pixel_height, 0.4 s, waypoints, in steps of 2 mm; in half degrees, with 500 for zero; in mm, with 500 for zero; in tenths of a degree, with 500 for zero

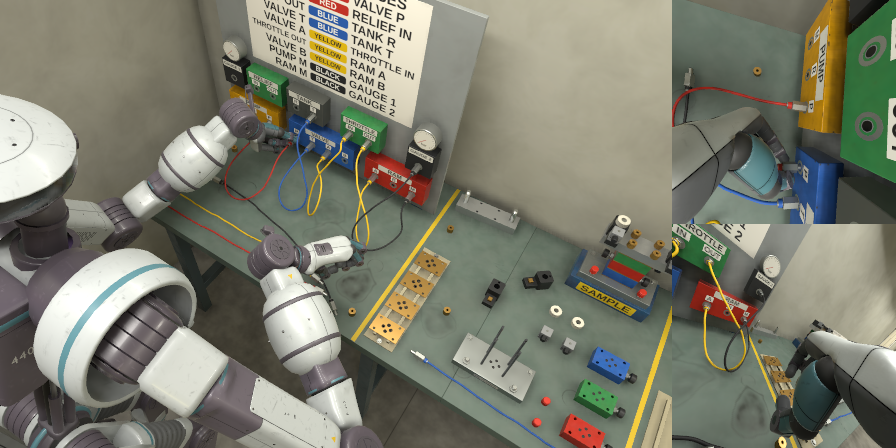R 43 1139 704, 34 94 11, 89 -35 29, 19, tips 25 31 133, 25 85 135, 9 54 93. L -126 1172 1179, 84 48 27, 53 -82 -22, 6, tips 22 -38 153, 24 -72 155, 9 -56 79. Base. Camera 2067, 1 80 59, 100 -2 0

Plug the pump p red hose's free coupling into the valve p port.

R345266464500500500501t500499500i500501500m500500499 L281140454505495497512t500508500i498487499m500499505 B501500500
